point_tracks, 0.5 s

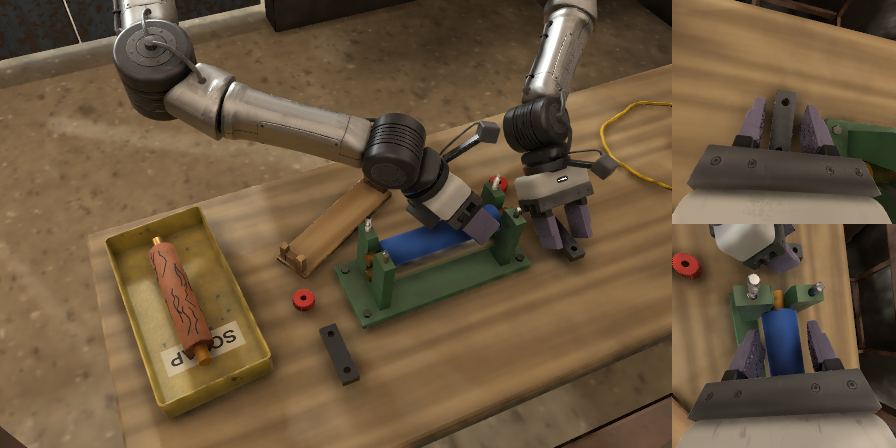R 194 -4 831, 69 51 51, 35 39 -85, 54. L 349 17 887, 29 95 8, -92 30 -24, 44. Base. Camera 738, 0 -62 -78
0: (419.1, 173.6, 0.770)
1: (457.6, 210.2, 0.863)
2: (485.9, 230.4, 0.800)
10: (544.3, 158.2, 0.878)
11: (547.3, 240.6, 0.880)
12: (582.0, 228.0, 0.895)
base: (0.000, 0.000, 0.000)

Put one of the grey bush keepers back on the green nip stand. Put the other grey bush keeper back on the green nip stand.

0: (408.6, 151.4, 0.750)
1: (451.4, 192.2, 0.839)
2: (476.2, 209.4, 0.783)
10: (544.3, 158.0, 0.878)
11: (547.3, 240.5, 0.880)
12: (582.0, 227.8, 0.895)
